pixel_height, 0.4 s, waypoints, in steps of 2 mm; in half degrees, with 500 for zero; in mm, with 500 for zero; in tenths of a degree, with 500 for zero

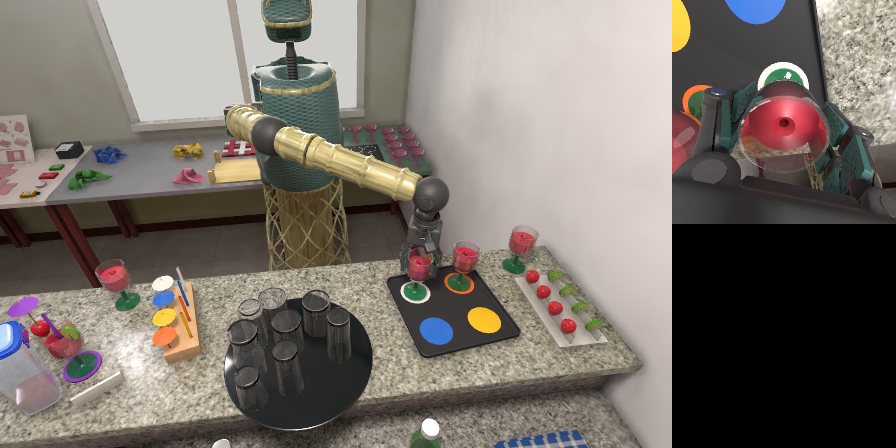R 212 736 757, 0 100 0, -95 -1 31, 70. Base. Camera 1954, -2 61 79, 100 2 0

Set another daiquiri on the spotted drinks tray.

R419264608500500500527 B500500500
